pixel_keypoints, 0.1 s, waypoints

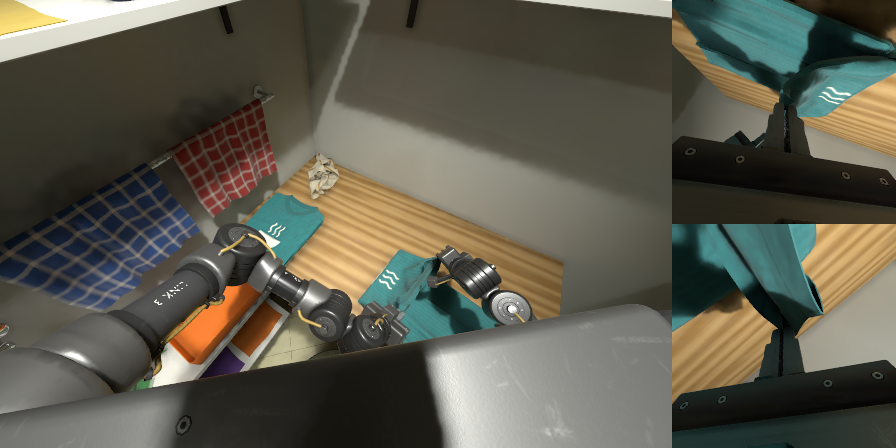R 356 114 732, 12 -6 99, -64 -77 3, 2. L 177 256 631, 61 8 79, -69 -44 58, 3. Base. Head -9 54. Camera 821, 0 -58 -81

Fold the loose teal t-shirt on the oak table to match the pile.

R616559511602547510600544509 L538648504553625510562636503 B500500477 E505498
